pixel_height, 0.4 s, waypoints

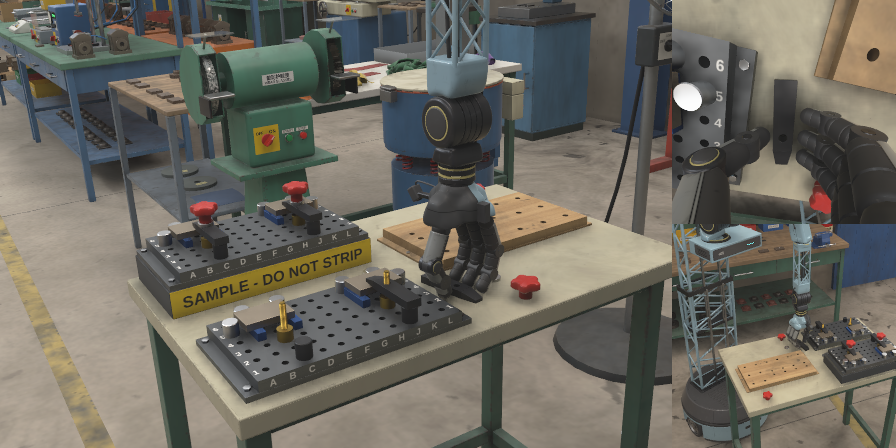R 171 552 1169, 0 100 0, 78 0 63, 35, tips 0 -30 176, 30 28 178, 0 28 178, -30 28 178. Camera 570, -2 35 94, 100 6 0

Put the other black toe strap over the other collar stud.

R456281015500500500488t500508500i500492500m500492500r500492500
